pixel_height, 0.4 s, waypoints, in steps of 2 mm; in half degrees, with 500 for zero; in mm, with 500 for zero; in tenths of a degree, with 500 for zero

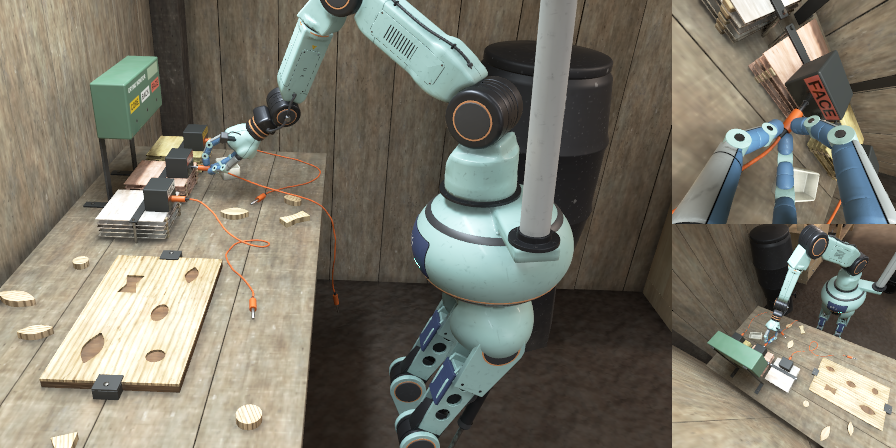R -296 635 1494, -73 68 7, -26 -37 89, 8, tips 0 -9 148, 14 9 146, -8 7 147. Base. Camera 1529, 2 47 88, 100 -3 0

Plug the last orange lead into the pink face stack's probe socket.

R211166447500500500492t500517489i496497501m510486492 B500500500
